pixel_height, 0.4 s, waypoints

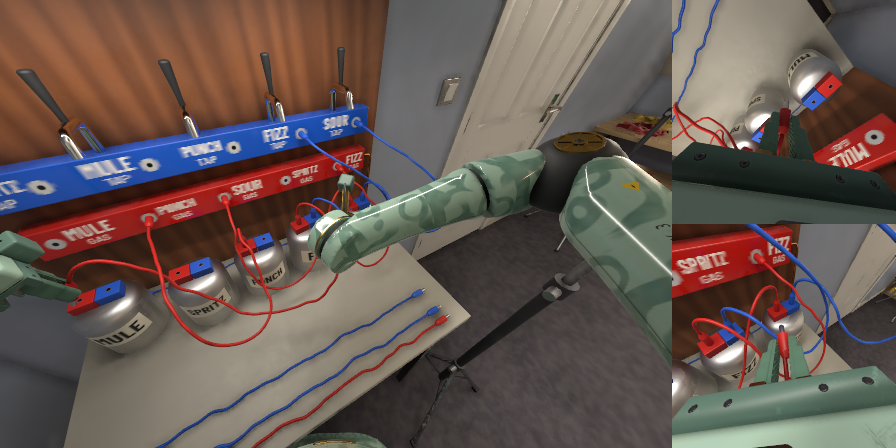R 35 359 394, 14 53 83, 97 -25 -1, 14. L -441 329 187, 1 97 23, -83 -11 54, 14. Base. Camera 614, 0 69 72, 100 0 0

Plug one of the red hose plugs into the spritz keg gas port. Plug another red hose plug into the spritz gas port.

R312198290498467493486 L075269298533487471486 B500500500
